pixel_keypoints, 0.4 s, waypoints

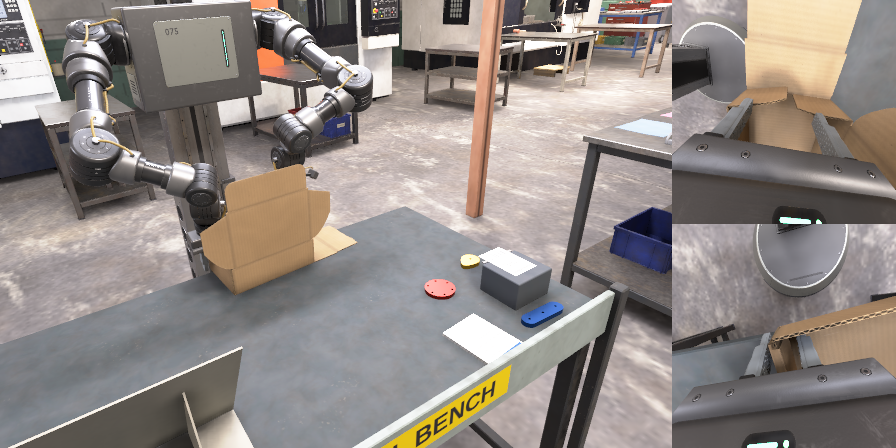R -349 112 1269, -8 78 62, 83 -29 47, 32. L -121 0 1323, 5 89 45, 50 37 -78, 84. Base. Camera 680, -5 -89 -45

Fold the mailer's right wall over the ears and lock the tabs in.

R373508500374559506381555494 L454445501467512499451490504 B500500500
